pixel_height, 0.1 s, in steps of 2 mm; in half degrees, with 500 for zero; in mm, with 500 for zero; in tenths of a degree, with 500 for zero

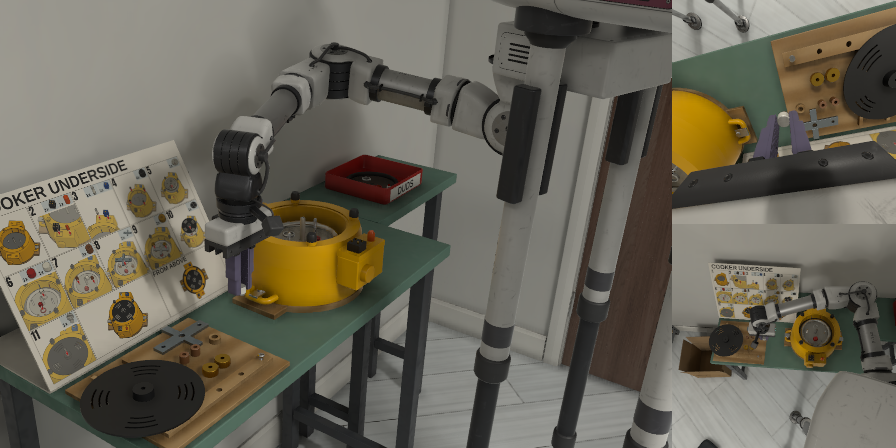R -133 572 1034, 0 100 -1, -55 -1 -83, 16. Base. Camera 1447, 2 41 91, 100 -4 0

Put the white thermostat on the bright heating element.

R250252454500500499484 B500500500
